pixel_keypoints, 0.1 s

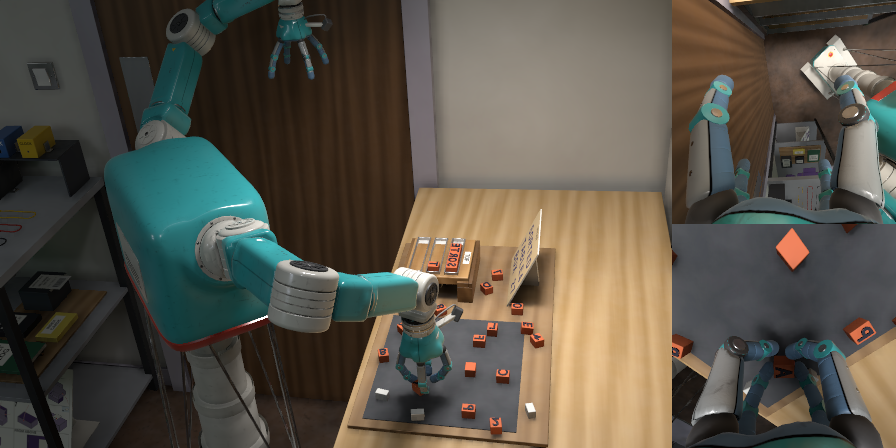R 171 290 1557, 17 83 54, -18 56 -81, 26, tips 0 -17 120, 11 0 118, 0 23 123, -23 0 122. L -92 -386 2042, 11 86 50, 44 41 -80, 126, tips 0 73 123, 73 0 123, 0 -73 123, -73 0 123. Base. Camera 1092, -11 -86 -50

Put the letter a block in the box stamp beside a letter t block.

R583631511591695507589712514t500500500i499500500m500488495r512500496 L456194500 B500500500
